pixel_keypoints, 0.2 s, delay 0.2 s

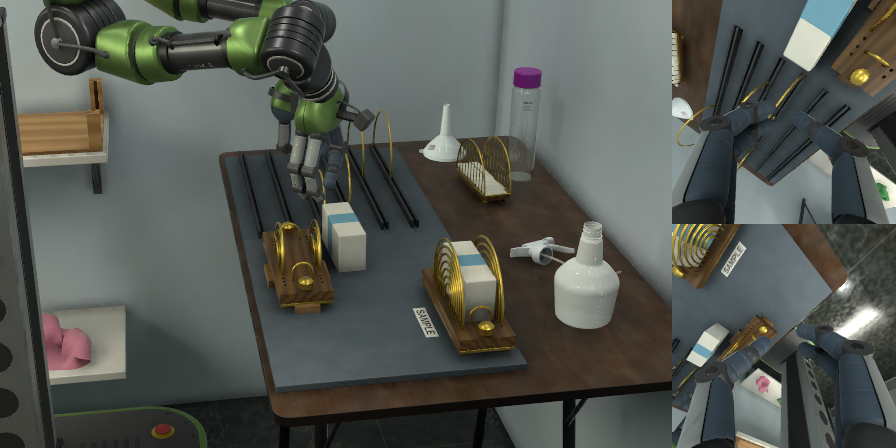R -21 -55 1585, -1 91 42, -50 36 -78, 28, tips 0 -23 145, 12 22 146, -12 22 146. L -43 -126 1969, 25 78 58, -77 52 -37, 20, tips 0 19 145, 12 -18 146, -12 -17 146. Base. Camera 888, 1 -90 -43

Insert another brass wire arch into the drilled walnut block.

R484321500493433500475449500t500499500i500500500m500501500 L472322539474415533492410527t500500500i500500500m500500500 B500500500
